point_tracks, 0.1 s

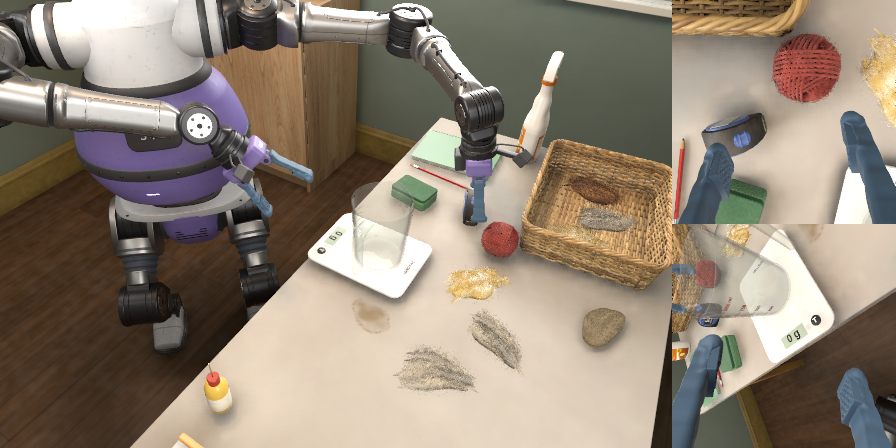R -96 -61 943, 69 54 48, -73 55 41, 100. L 295 -52 1011, 19 73 66, -19 68 -71, 94. Camera 741, 0 -75 -67
0: (236.9, 153.5, 0.885)
1: (307.4, 173.1, 0.918)
2: (264.9, 208.9, 0.968)
10: (477.6, 149.9, 0.932)
11: (478.0, 216.5, 0.970)
12: (476.9, 180.9, 1.051)

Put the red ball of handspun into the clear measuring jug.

0: (236.9, 153.8, 0.885)
1: (307.3, 173.3, 0.918)
2: (264.8, 209.1, 0.968)
10: (492.7, 160.8, 0.910)
11: (491.9, 229.2, 0.946)
12: (493.0, 191.0, 1.028)
